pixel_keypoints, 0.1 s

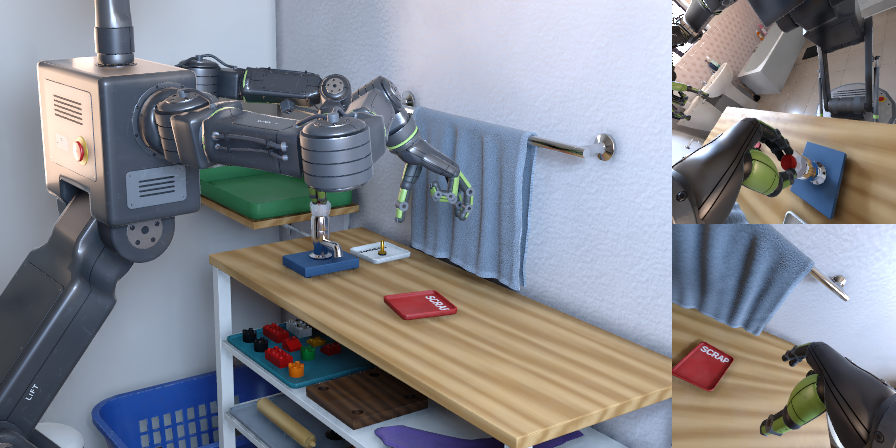R 160 -18 1715, -1 96 29, 97 -6 25, 92, tips 15 -7 124, 24 101 125, 6 101 125, -10 40 66, -21 39 60. L -31 -58 2103, 0 96 29, 16 -29 94, 17, tips 15 -30 124, 24 -62 126, 6 -61 125, -10 -41 62, -21 -39 56. Base. Camera 681, 0 -96 -28

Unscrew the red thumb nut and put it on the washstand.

R596377500t500500500i500500500m500500500r500500500l501500500 L483371500482454497485458504t501488497i499508498m500505498r500500497l501500499 B500500500
